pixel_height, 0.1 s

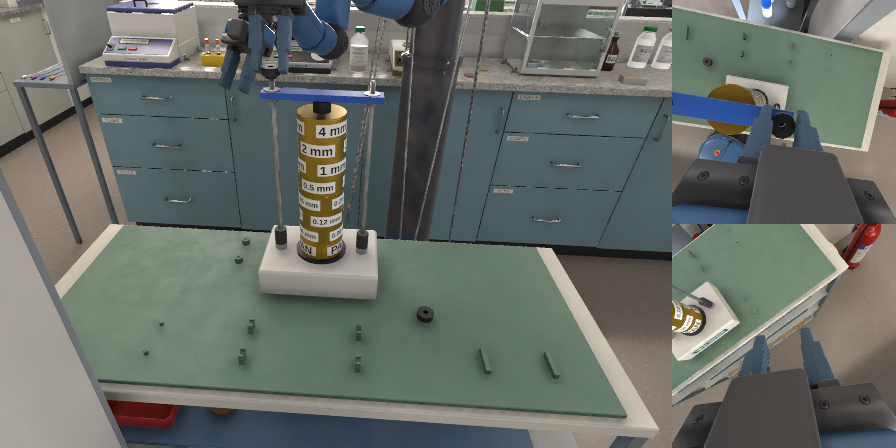R -201 254 888, -28 82 -50, -87 0 50, 38. L -92 154 643, -3 91 -42, -100 0 6, 27. Base. Camera 547, 1 56 83, 100 -2 0

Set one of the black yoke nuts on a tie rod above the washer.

R234083293 L269068387500500500473 B500500500
